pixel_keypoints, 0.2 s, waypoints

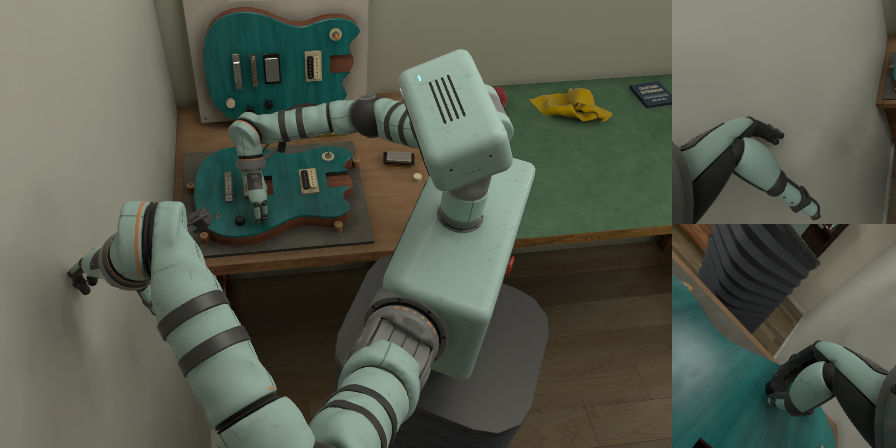R -179 -24 1546, -2 65 76, 13 76 -64, 14, tips 11 23 105, 18 50 105, 4 49 104. L -269 90 808, -2 64 77, 92 31 -24, 81, tips 13 10 103, 18 -89 104, 4 -90 105. Base. Camera 1223, 2 -65 -76

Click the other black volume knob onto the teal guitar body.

R422436505426483502426492507t505532485i498479490m500491496 L260514501320623501254583501m500500500 B500500500
